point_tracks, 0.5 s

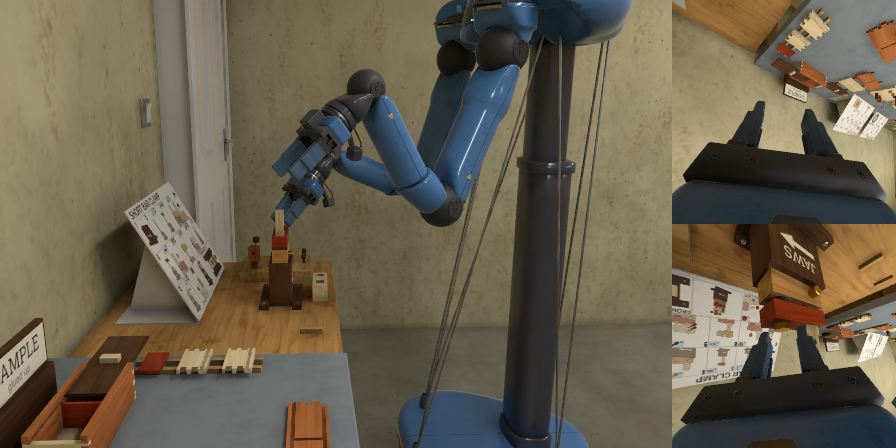R -136 -14 1546, -52 77 -38, 73 18 -66, 36. L -86 -99 1104, -65 72 -26, 53 19 -83, 52. Base. Camera 540, 0 -97 -23
0: (306.9, 182.8, 1.591)
1: (274.3, 215.8, 1.564)
2: (289.1, 219.5, 1.528)
10: (330.4, 124.3, 1.134)
11: (297.1, 171.1, 1.074)
12: (278.7, 166.7, 1.133)
base: (0.000, 0.000, 0.000)

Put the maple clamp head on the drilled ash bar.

0: (327.8, 185.3, 1.613)
1: (300.6, 219.2, 1.567)
2: (319.1, 222.0, 1.541)
10: (330.6, 124.1, 1.134)
11: (297.4, 170.9, 1.074)
12: (278.9, 166.5, 1.133)
